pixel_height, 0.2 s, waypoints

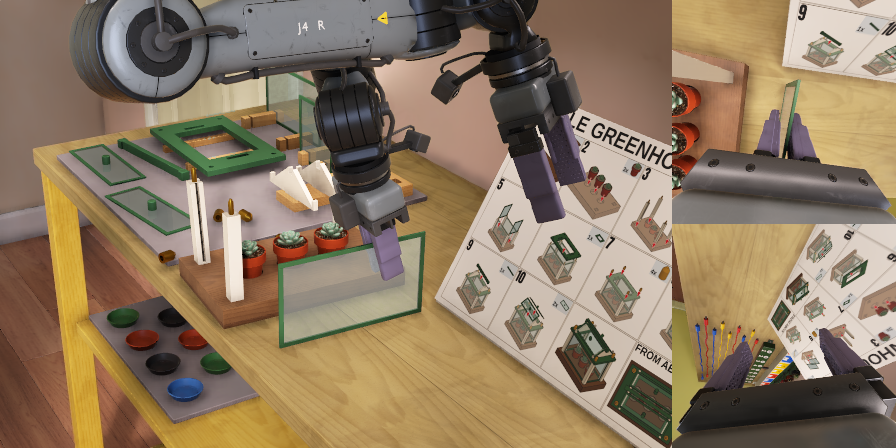R 228 427 1012, 35 92 -15, 39 0 92, 94. L 62 606 1200, 23 97 12, 45 0 -89, 16. Base. Camera 688, 0 42 91, 100 0 0

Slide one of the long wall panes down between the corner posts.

R559189261 L382263083491500518500
